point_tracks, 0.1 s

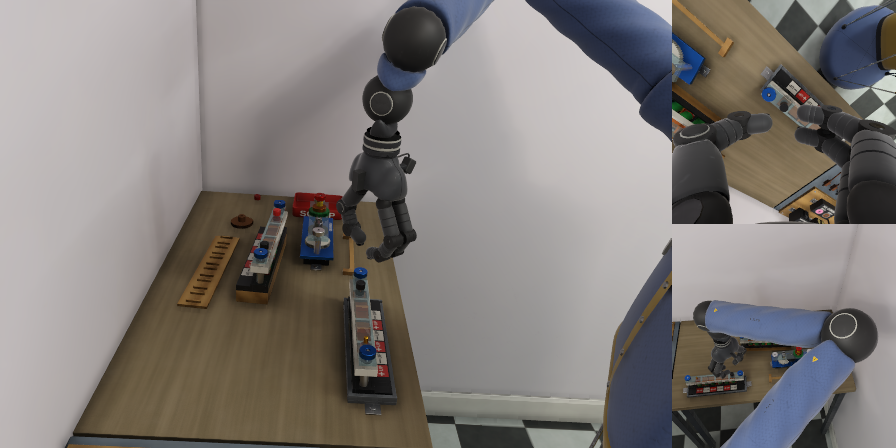R 57 42 950, -8 89 45, 62 40 -68, 28, tips 0 -26 159, 15 24 160, -15 25 160. Base. Camera 611, 8 -89 -45
0: (375.6, 184.1, 0.895)
1: (358.8, 241.5, 0.966)
2: (376.7, 253.3, 0.934)
3: (0.000, -0.026, 0.159)
4: (0.015, 0.024, 0.160)
5: (-0.015, 0.025, 0.160)
base: (0.000, 0.000, 0.000)

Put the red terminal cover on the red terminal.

0: (360.7, 164.6, 0.932)
1: (347.0, 220.4, 1.006)
2: (360.1, 232.3, 0.969)
4: (0.015, 0.025, 0.160)
